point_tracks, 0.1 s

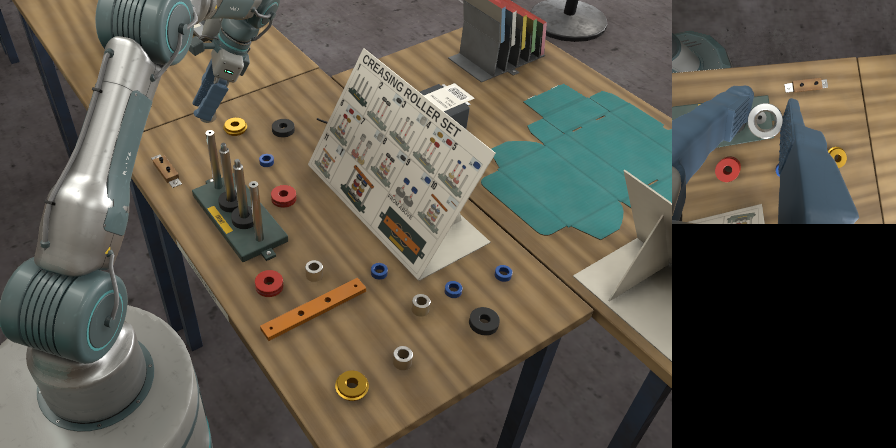R -274 -247 1474, -49 67 56, -17 -71 69, 32. Base. Camera 1111, 0 -70 -71
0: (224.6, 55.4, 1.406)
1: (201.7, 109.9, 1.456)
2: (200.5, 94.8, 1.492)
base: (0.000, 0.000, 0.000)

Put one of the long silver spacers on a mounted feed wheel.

0: (235.6, 63.1, 1.370)
1: (212.3, 118.3, 1.420)
2: (209.8, 105.9, 1.449)
